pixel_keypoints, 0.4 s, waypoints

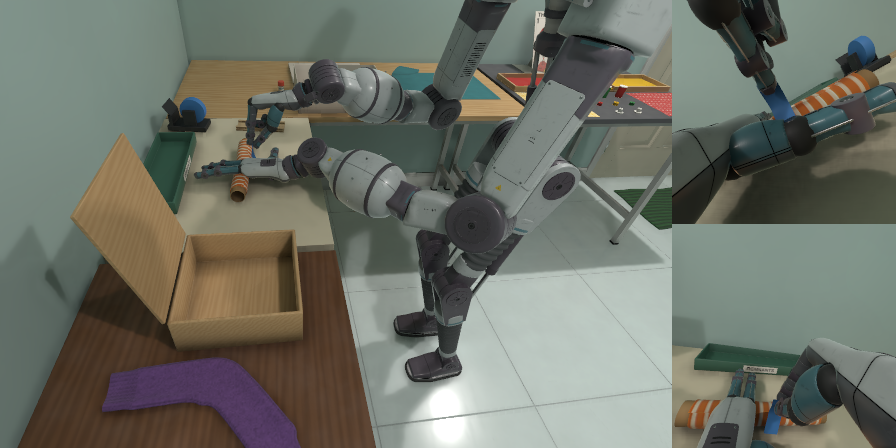R -225 -231 1051, -43 82 39, -89 -46 0, 0, tips 21 48 154, 25 65 155, 9 56 79. L -265 -82 1090, -52 64 56, 85 33 41, 119, tips 155 -9 50, 37 -177 119, 6 -190 125. Base. Camera 1384, 6 -77 -64

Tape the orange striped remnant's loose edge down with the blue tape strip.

R418311503412378503403373503t501512496i502486495m500500500 L424411501t500500500i501500500m500500500
